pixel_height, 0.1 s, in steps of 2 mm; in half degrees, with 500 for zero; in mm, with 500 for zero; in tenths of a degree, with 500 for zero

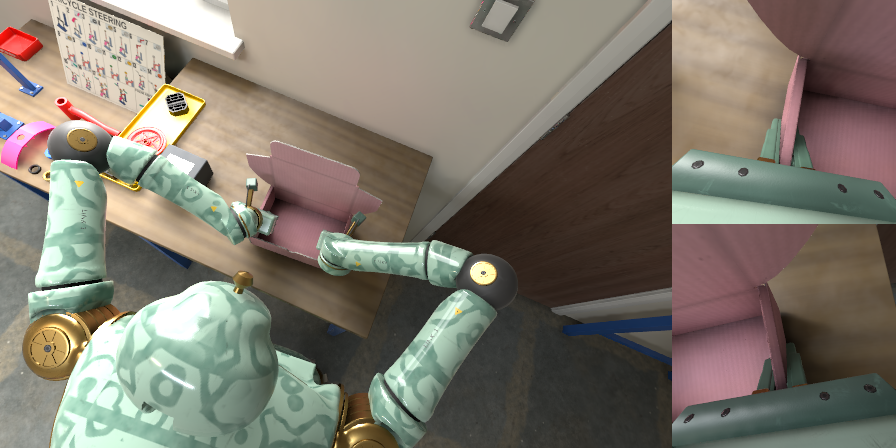R 103 839 283, 15 89 44, 95 0 -32, 8. L -116 837 354, 15 86 48, 94 3 -34, 11. Base. Camera 1641, 9 93 37, 99 -10 0

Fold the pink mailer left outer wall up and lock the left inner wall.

R342240400504500498492 L263215395500500503513 B500500500
